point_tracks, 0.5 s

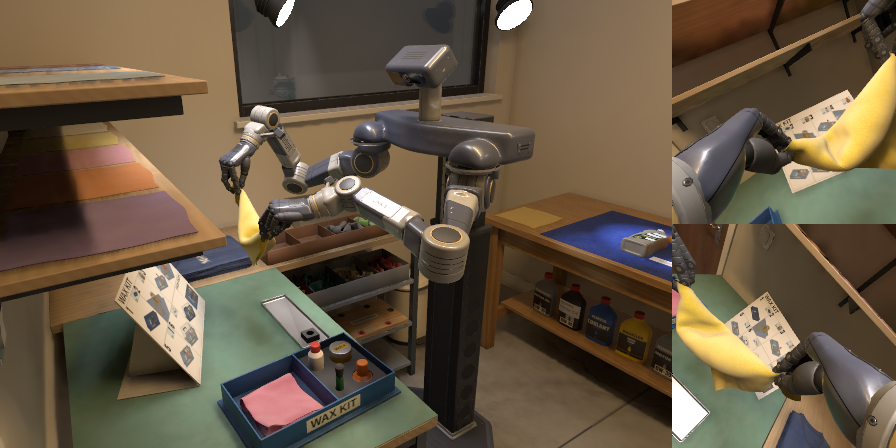R -292 -101 1386, -6 97 25, -67 15 -73, 0, tips 14 39 126, 25 50 126, 2 50 126, -10 43 56, -22 42 51. L -172 24 1192, -55 73 40, 83 41 38, 0, tips 15 -39 125, 24 -49 125, 6 -49 125, -10 -43 56, -22 -42 51. Base. Camera 1576, -3 -94 -35
0: (236.0, 147.4, 1.355)
1: (238.5, 188.2, 1.393)
2: (232.9, 188.9, 1.378)
3: (0.014, 0.039, 0.126)
4: (0.025, 0.050, 0.126)
5: (0.002, 0.050, 0.126)
6: (-0.010, 0.043, 0.056)
7: (-0.022, 0.042, 0.051)
10: (291.1, 196.6, 1.144)
11: (270.2, 234.0, 1.196)
12: (263.2, 230.8, 1.189)
13: (0.015, -0.039, 0.125)
14: (0.024, -0.049, 0.125)
15: (0.006, -0.049, 0.125)
16: (-0.010, -0.043, 0.056)
17: (-0.022, -0.042, 0.051)
base: (0.000, 0.000, 0.000)

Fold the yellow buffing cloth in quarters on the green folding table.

0: (237.9, 162.5, 1.369)
1: (241.0, 202.2, 1.409)
2: (235.1, 203.0, 1.396)
3: (0.018, 0.066, 0.115)
4: (0.020, 0.038, 0.121)
5: (0.005, 0.038, 0.120)
6: (-0.011, 0.043, 0.056)
7: (-0.021, 0.041, 0.051)
10: (287.6, 188.6, 1.146)
11: (268.5, 231.3, 1.179)
12: (261.3, 228.0, 1.173)
13: (0.017, -0.056, 0.118)
14: (0.021, -0.040, 0.121)
15: (0.006, -0.042, 0.121)
17: (-0.021, -0.042, 0.051)
